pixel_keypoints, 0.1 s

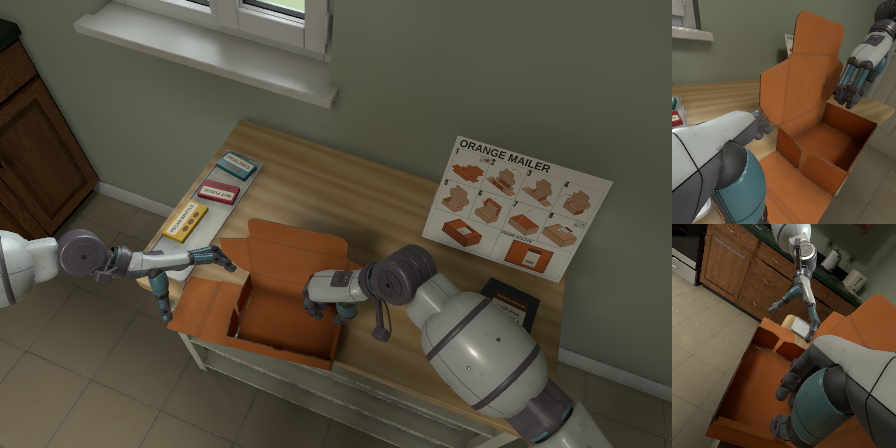R -14 186 943, -6 57 82, -92 -34 17, 20, tips 22 38 154, 30 78 155, 6 78 155. L -304 170 997, 42 81 41, -70 57 -43, 119, tips -12 7 146, 27 -160 130, 6 -161 131. Base. Camera 1823, 6 -57 -82

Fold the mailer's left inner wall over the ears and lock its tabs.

R486598524493642521473629522t500500500i500501500m500500500 L324557484323649497379593491t500499500i500500500m500500500 B500500500
